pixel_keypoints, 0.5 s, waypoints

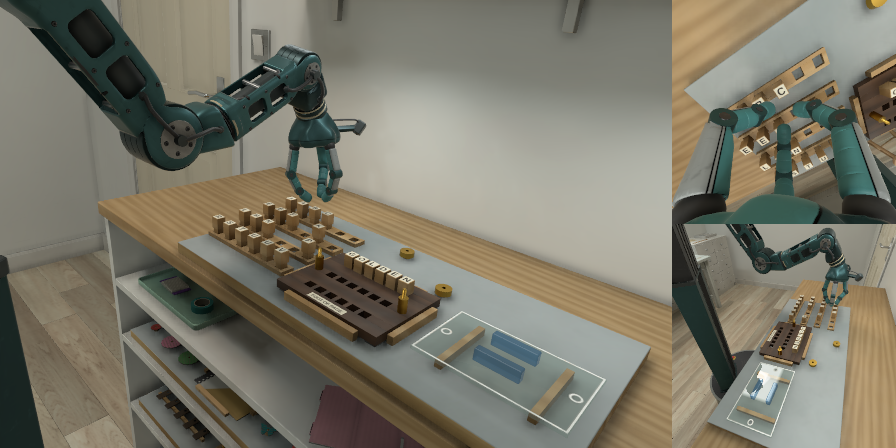R -35 -60 941, 5 96 27, -25 27 -93, 25, tips 0 -21 152, 18 11 152, -18 10 153. Base. Camera 402, 6 -93 -37

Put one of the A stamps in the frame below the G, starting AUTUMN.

R461365566470448564463456561i500500500m500500500 B500500500
